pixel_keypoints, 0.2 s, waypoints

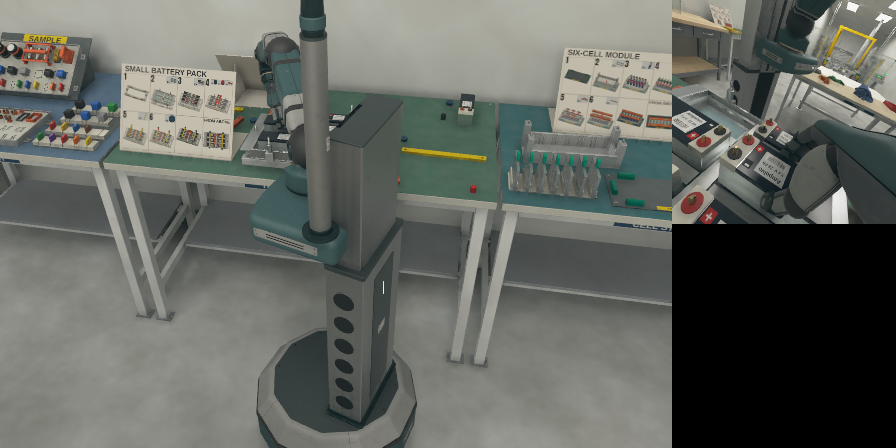R -170 -354 2016, 34 76 56, -15 63 -77, 49, tips 14 16 124, 21 79 126, 4 79 126. Base. Camera 1947, -1 -78 -63

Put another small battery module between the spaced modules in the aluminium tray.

R436301501451341498448352504t503521496i500485498m500492498 B500500500
